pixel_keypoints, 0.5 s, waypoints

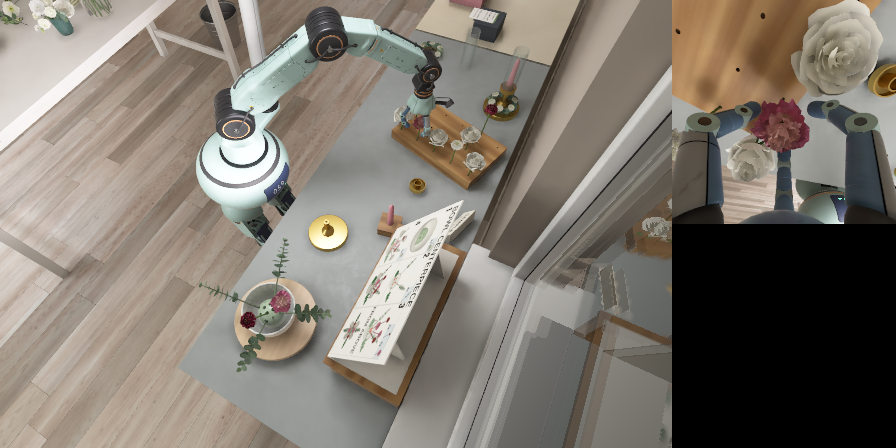R 294 -350 1464, 7 50 86, -67 67 -33, 60, tips 0 -38 147, 33 19 146, -33 19 146. Base. Camera 1236, -7 -50 -87

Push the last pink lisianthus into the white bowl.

R584321512586350509575366513t500507499i492496500m508495499
